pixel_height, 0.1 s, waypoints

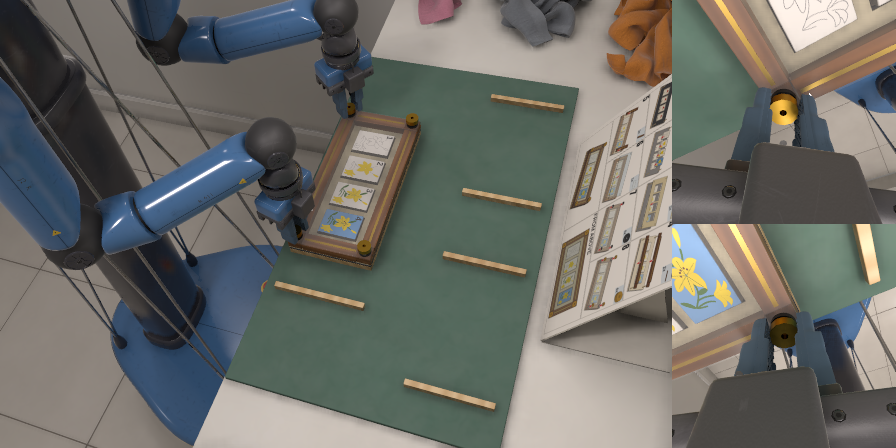R -186 1004 697, -1 100 0, -55 0 -83, 22. L -89 1005 975, 0 100 0, -86 0 -52, 22. Base. Camera 1074, -9 82 57, 99 11 0

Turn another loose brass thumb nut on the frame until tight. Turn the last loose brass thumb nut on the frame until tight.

R293228071500559499488 L348105070500559500487 B500500500
